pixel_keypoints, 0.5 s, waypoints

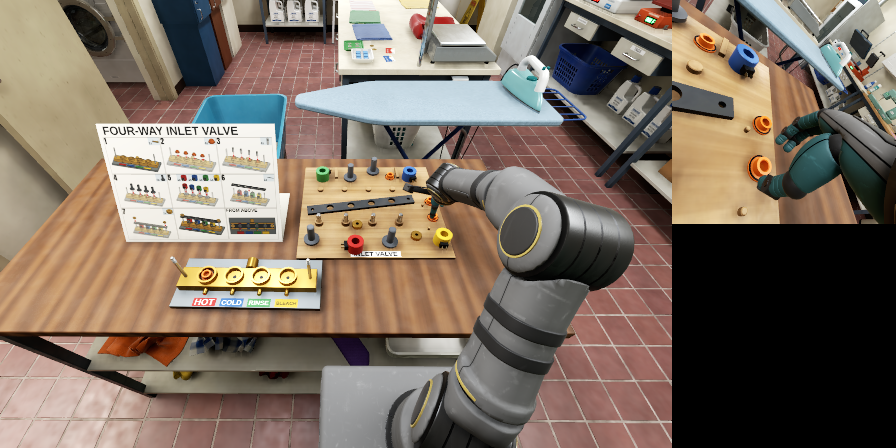R 279 -42 793, 2 63 78, 56 -65 51, 41, tips 13 12 104, 20 66 105, 6 66 105. Base. Camera 1481, 0 -65 -76

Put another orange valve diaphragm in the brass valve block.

R608436523594489528599478511t500513500i500488500m500487500 B500500500
